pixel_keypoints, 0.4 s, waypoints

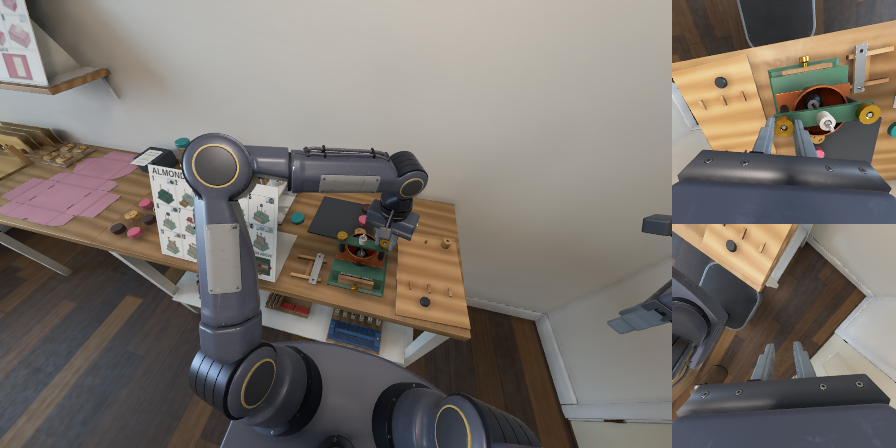R 469 155 360, 0 65 76, 90 -33 28, 26. L 130 50 594, 1 64 77, -88 -36 31, 26. Base. Camera 657, 0 -65 -76

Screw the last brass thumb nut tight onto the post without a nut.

R874594499 L555481500538518509557536491 B500500500
